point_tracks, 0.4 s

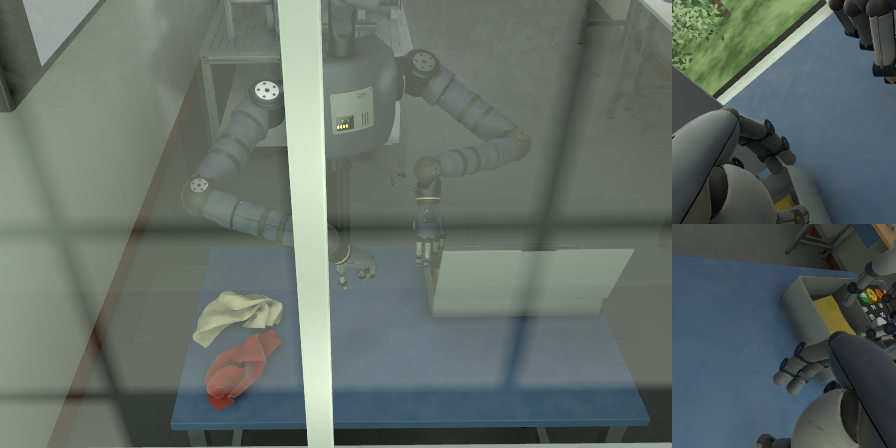R 46 143 1708, 2 80 61, 78 -39 49, 44, tips 15 17 124, 24 76 125, 6 77 125, -10 41 66, -22 39 60. L 219 82 1741, 2 80 60, 1 -60 80, 36, tips 15 -21 124, 23 -72 125, 6 -72 125, -10 -40 66, -22 -39 59. Base. Camera 1272, -2 -80 -60
0: (353.3, 242.8, 1.636)
1: (343.5, 285.2, 1.693)
2: (363.1, 274.3, 1.724)
3: (0.015, 0.017, 0.124)
4: (0.024, 0.076, 0.125)
5: (0.006, 0.077, 0.125)
6: (-0.010, 0.041, 0.066)
7: (-0.022, 0.039, 0.060)
10: (423.0, 217.3, 1.669)
11: (419.2, 247.9, 1.764)
12: (421.2, 261.8, 1.719)
13: (0.015, -0.021, 0.124)
14: (0.023, -0.072, 0.125)
15: (0.006, -0.072, 0.125)
16: (-0.010, -0.040, 0.066)
17: (-0.022, -0.039, 0.059)
base: (0.000, 0.000, 0.000)

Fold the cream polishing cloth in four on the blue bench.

0: (353.0, 242.9, 1.636)
1: (343.2, 285.3, 1.693)
2: (362.7, 274.4, 1.724)
6: (-0.010, 0.040, 0.066)
7: (-0.021, 0.039, 0.060)
10: (422.7, 217.5, 1.669)
11: (418.9, 248.1, 1.764)
12: (420.9, 261.9, 1.719)
13: (0.015, -0.022, 0.124)
14: (0.023, -0.073, 0.125)
17: (-0.021, -0.039, 0.060)
base: (0.000, 0.000, -0.080)
